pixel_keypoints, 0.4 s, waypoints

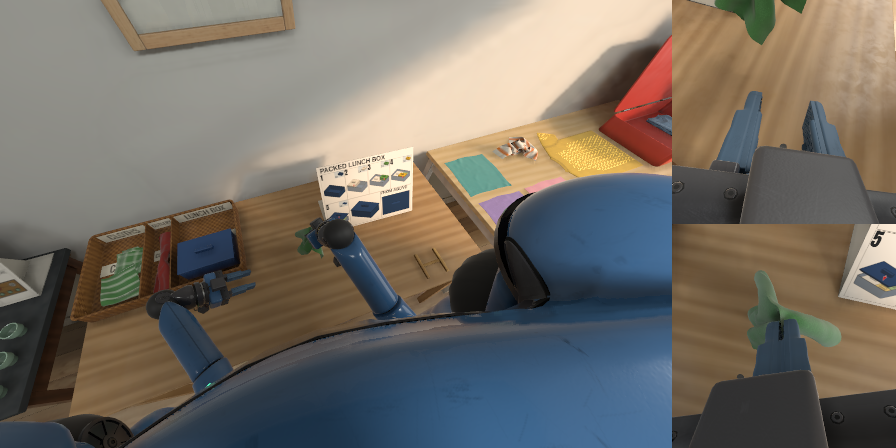R -70 29 751, -34 2 94, 77 -57 29, 2. L -287 183 738, 76 -14 64, 47 79 -39, 37. Base. Camera 1656, 0 -52 -85

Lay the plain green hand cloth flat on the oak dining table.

R488501446474506453481498457 L365594448 B500500500
